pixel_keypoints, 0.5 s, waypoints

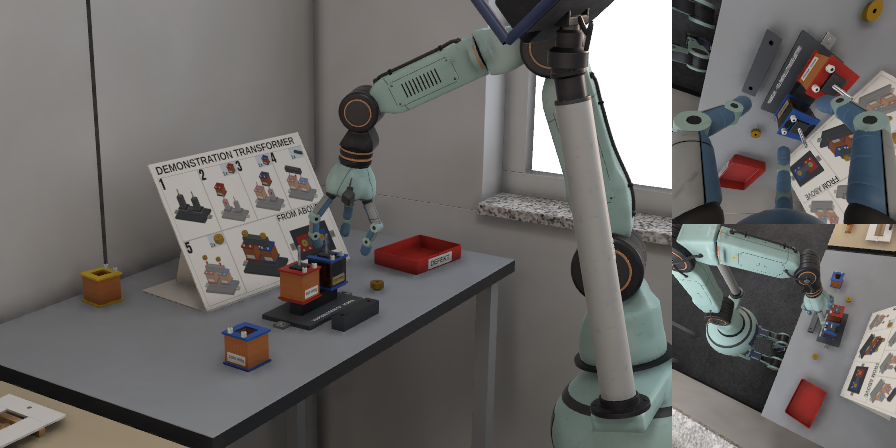R 13 28 1972, -14 92 36, -81 -31 49, 82, tips 0 -49 146, 43 24 147, -43 24 147. Base. Camera 717, -1 -96 -28

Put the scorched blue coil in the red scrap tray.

R512415515513516523474478517t500501500i500500500m500500500 B500500500
